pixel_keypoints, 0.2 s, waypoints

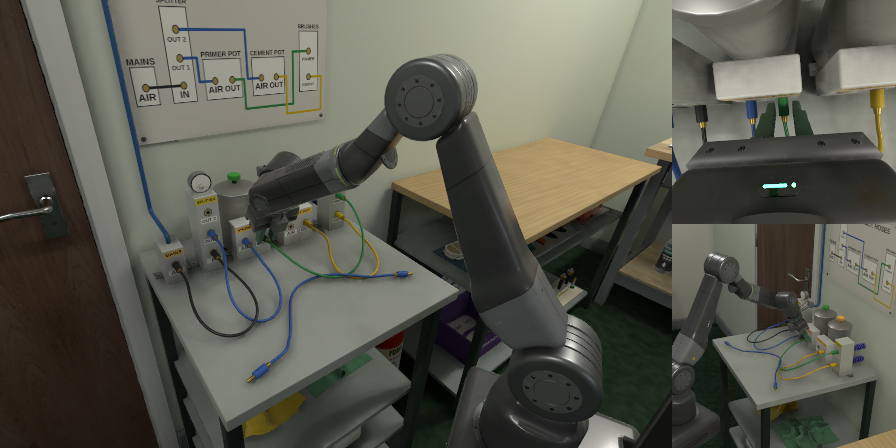R -174 31 955, -30 59 75, 81 -26 53, 23. Camera 1398, 4 -87 -48

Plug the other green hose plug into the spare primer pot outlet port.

R438471497421520498437512498
